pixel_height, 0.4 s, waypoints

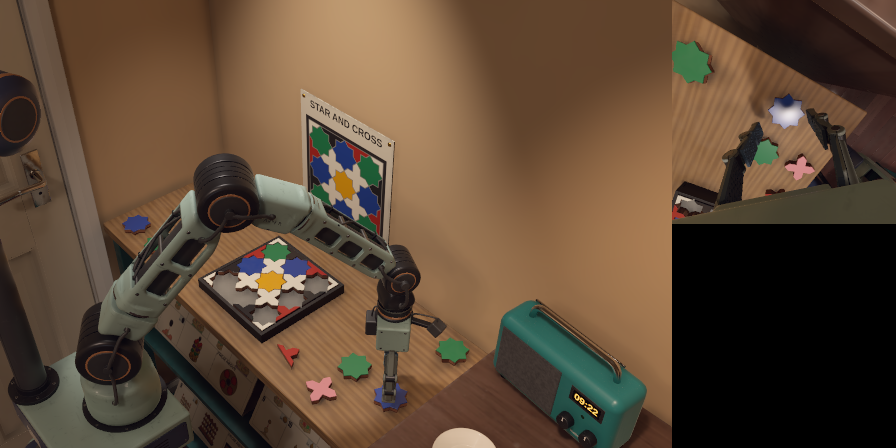R 109 1178 1010, 0 100 1, -8 1 -100, 77. Base. Camera 1241, 0 62 78, 100 0 0

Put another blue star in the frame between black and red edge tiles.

R390380058500499499500
